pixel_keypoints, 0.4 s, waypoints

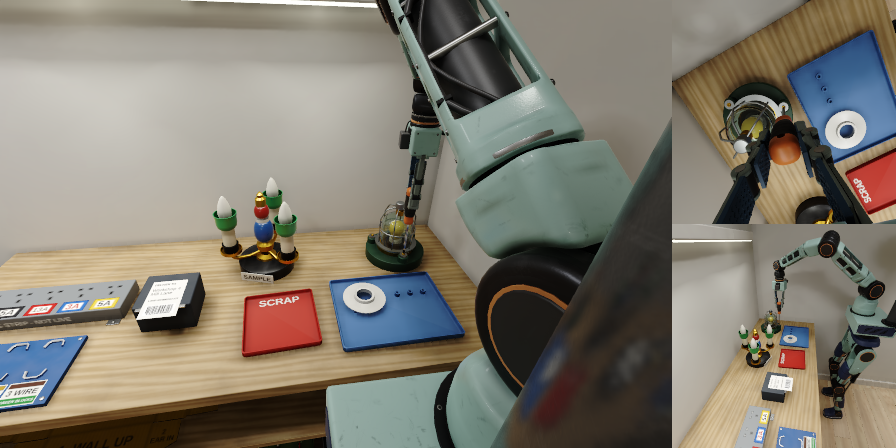R 195 -68 802, -2 86 51, -5 51 -86, 31. Base. Camera 580, 2 -86 -51

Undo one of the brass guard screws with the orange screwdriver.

R583395505572461485579465525 B500500500
